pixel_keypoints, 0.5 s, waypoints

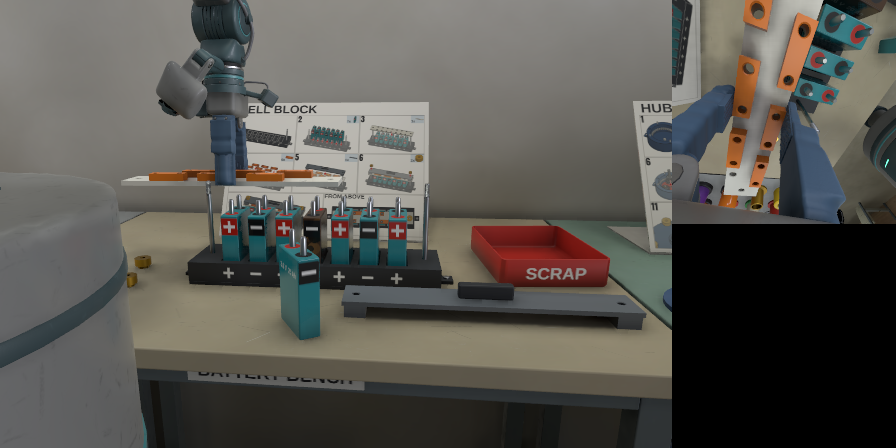R -180 -75 832, 0 99 13, -11 12 -99, 57. Base. Camera 1079, -1 -97 -25

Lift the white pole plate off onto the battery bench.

R366396566375494560359502573 B500500500
